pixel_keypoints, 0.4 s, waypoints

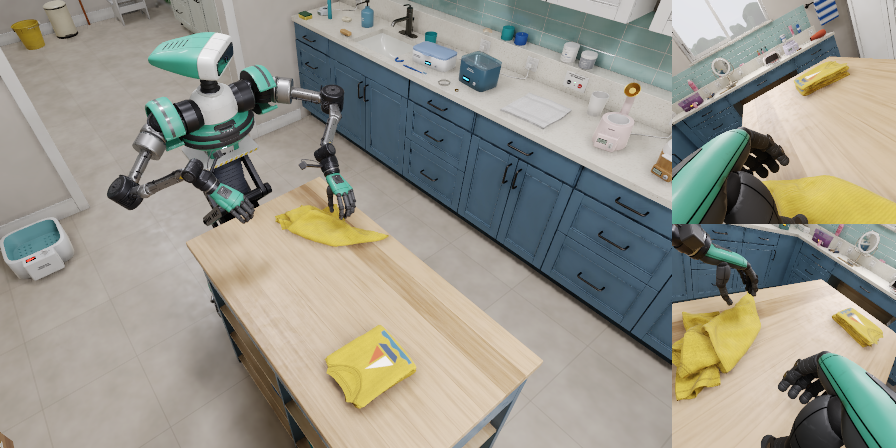R -321 -45 1554, 15 53 83, 89 29 -35, 50, tips 15 14 125, 21 79 125, 4 79 125, -13 80 121, -27 82 109. L 4 -41 1627, 1 92 40, -52 -33 78, 57, tips 15 -11 124, 21 -82 125, 4 -83 125, -13 -83 122, -28 -85 109. Base. Camera 1200, -5 -72 -69

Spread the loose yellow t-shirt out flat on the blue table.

R394448500t500500500i500500501m500500500r500500500l499500501 L478402517477433537485452539t500500500i500499500l500500500 B500500500
